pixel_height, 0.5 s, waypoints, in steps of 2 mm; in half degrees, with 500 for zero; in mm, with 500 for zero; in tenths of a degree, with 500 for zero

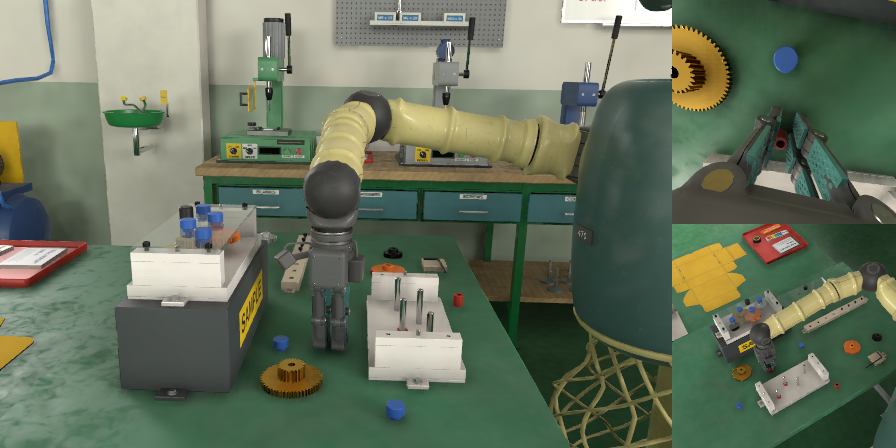R -2 397 857, 0 100 0, 17 0 98, 17. Base. Camera 1271, 0 25 97, 100 -2 0

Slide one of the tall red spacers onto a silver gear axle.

R339302462500500500492 B500500500
